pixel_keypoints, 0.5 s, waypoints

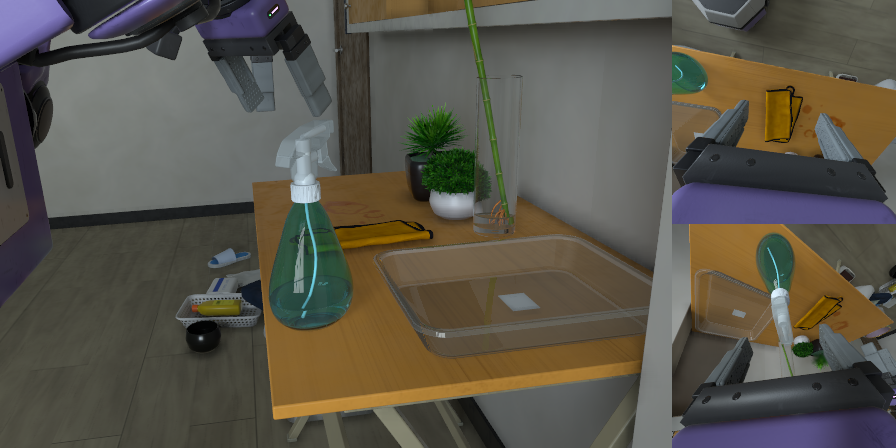R -60 -142 684, 36 67 65, -78 -16 60, 94. L -117 -201 980, 4 95 30, -15 -29 94, 94. Camera 353, -4 -95 -30

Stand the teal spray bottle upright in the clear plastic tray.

R425263570499394573440384552 L422199500
